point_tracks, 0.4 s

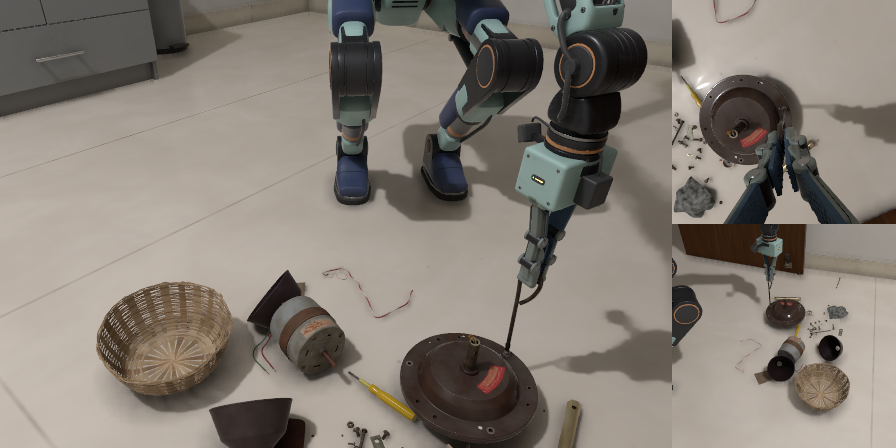R 267 62 703, -3 83 56, 85 -27 45, 4. Camera 636, 0 -85 -53
0: (556.9, 192.8, 0.636)
1: (526.6, 272.0, 0.698)
2: (538.7, 266.5, 0.709)

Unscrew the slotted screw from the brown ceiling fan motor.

0: (558.8, 189.6, 0.647)
1: (535.3, 271.3, 0.702)
2: (532.3, 262.6, 0.719)
